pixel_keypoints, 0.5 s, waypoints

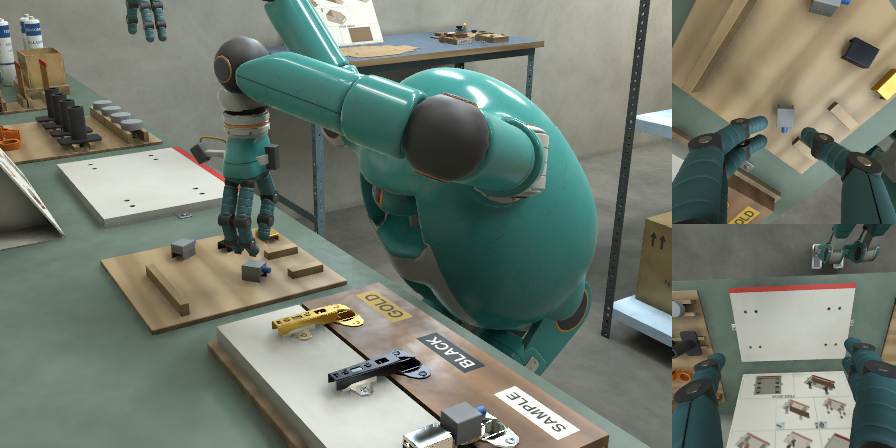R -366 -370 1456, 2 94 35, 51 29 -81, 126, tips 0 -75 146, 12 74 147, -12 74 147. L -112 18 1053, 3 94 35, 37 -33 87, 36, tips 0 28 145, 12 -26 146, -12 -26 147. Base. Camera 447, -2 -94 -35

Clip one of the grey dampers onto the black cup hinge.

R301125500 L412434517427544519409568515t500500499i500500500m500500500 B500500500
